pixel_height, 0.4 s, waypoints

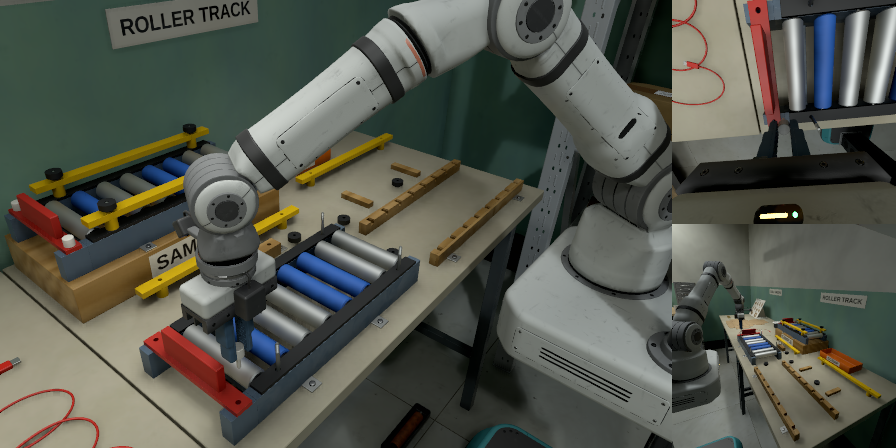R -116 491 494, 0 100 1, 63 -1 77, 16. Base. Camera 622, 1 52 85, 100 -2 0

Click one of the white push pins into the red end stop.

R234376104499500500492 B500500500
